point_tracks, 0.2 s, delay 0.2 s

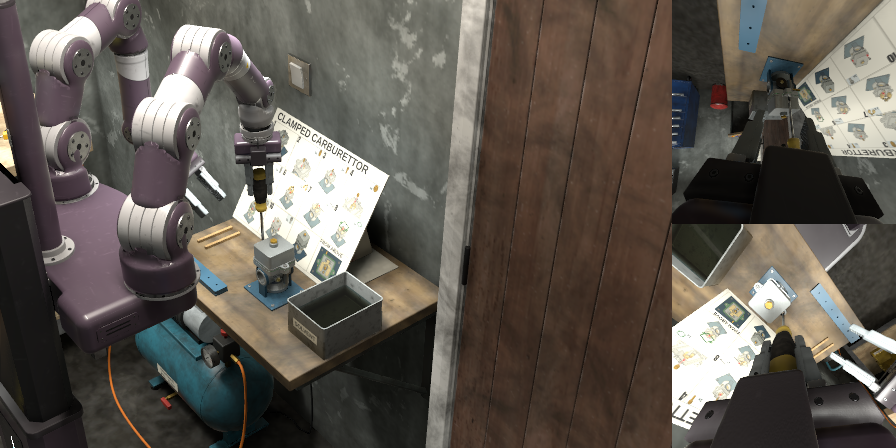R -163 -78 1933, 0 83 56, -99 6 -9, 30. L -277 -46 2001, 67 73 15, 57 -62 54, 50. Base. Camera 1255, 0 -83 -55
0: (256.4, 136.8, 1.866)
1: (270.6, 185.8, 1.935)
2: (247.3, 187.1, 1.930)
10: (172.1, 162.0, 1.983)
11: (219.8, 192.6, 2.020)
12: (199.3, 212.0, 1.982)
base: (0.000, 0.000, 0.000)

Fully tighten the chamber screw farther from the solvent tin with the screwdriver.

0: (256.4, 135.5, 1.864)
1: (263.7, 184.9, 1.932)
2: (254.2, 185.8, 1.929)
10: (172.3, 161.9, 1.984)
11: (219.9, 192.6, 2.020)
12: (199.5, 212.0, 1.982)
